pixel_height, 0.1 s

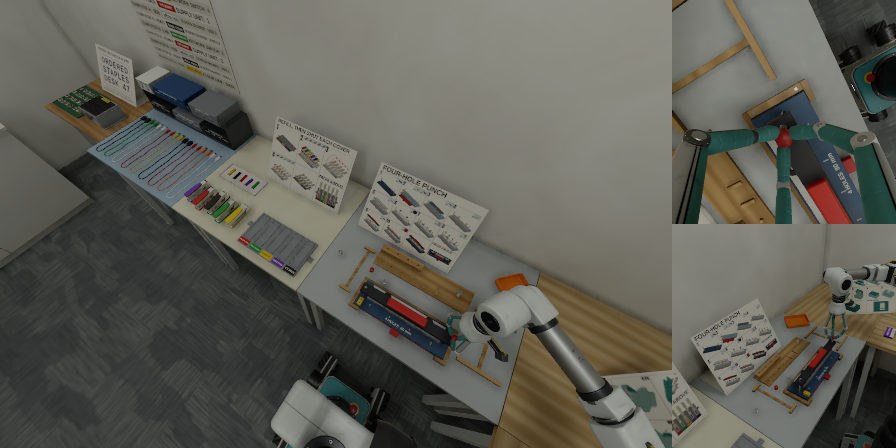R 365 913 155, 0 100 0, -100 0 5, 12, tips 0 -12 198, 10 6 198, -12 6 199. Base. Camera 1045, 0 85 53, 100 1 0

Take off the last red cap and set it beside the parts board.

R456332135500500500488t500512497i483491493m520489492
